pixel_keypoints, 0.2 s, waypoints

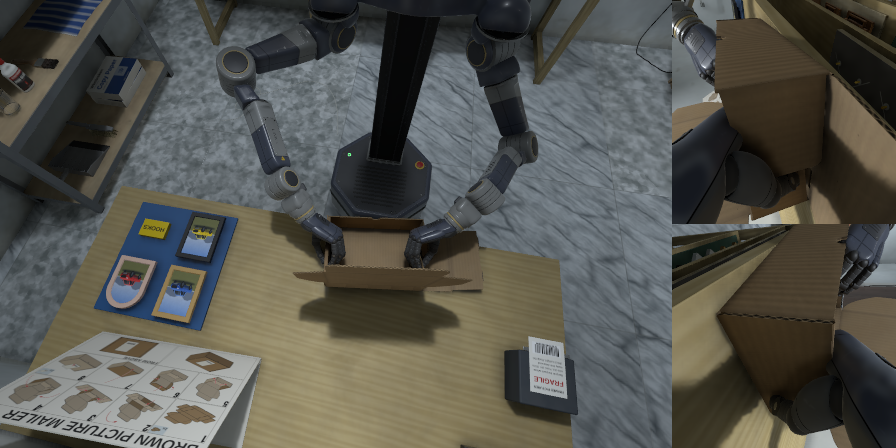R -24 97 871, -5 93 37, 100 7 -5, 5, tips 15 39 123, 21 58 124, 4 59 124, -13 60 121, -28 59 110. L 217 108 859, -15 95 27, 98 18 -10, 0, tips 15 -38 124, 21 -54 125, 5 -52 124, -13 -49 121, -28 -51 109. Base. Camera 1668, -2 -39 -92

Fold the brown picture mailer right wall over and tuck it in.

R492492516486554510493555511t502518493i499492498m500496498r500497499l500498500 L591496506585562503575559504t500503500i500497500m500497500r500497500l500497500 B500500500
